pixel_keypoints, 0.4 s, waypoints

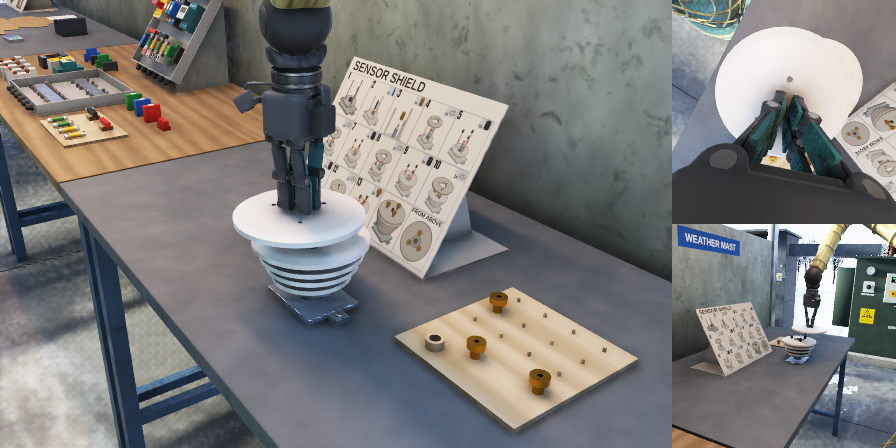R -50 -37 918, 0 90 43, 54 -36 76, 8. Camera 555, 0 -90 -43

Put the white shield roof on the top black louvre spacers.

R472327552469454553477447546
